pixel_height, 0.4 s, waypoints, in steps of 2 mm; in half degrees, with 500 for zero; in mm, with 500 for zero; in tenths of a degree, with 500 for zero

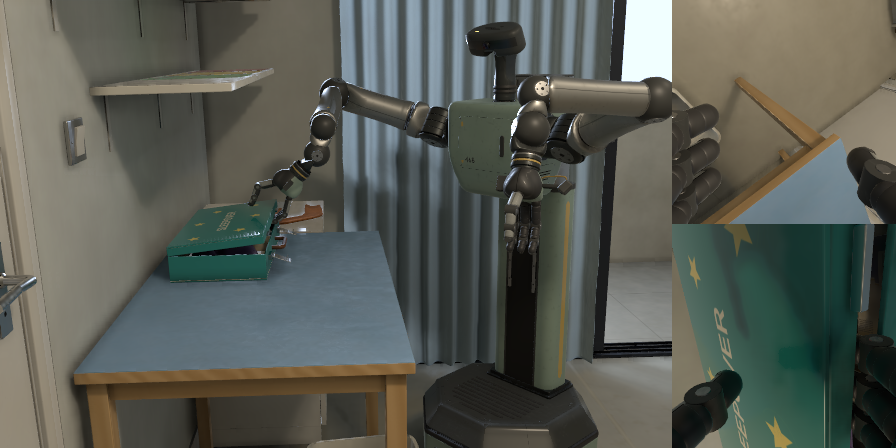R -231 452 2023, -72 70 0, 70 72 0, 53, tips 0 -36 144, 23 35 146, 0 35 146, -23 35 146. L 349 381 1366, -20 90 -39, -45 -44 -78, 81, tips 0 50 145, 23 -49 147, 0 -49 146, -23 -49 147. Base. Camera 1352, -1 24 97, 100 3 0

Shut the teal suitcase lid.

R263212446500500496499t500500500m500500501r500499500 L515239485500500500501t500501500i500500500m500500500r500500500 B500500500
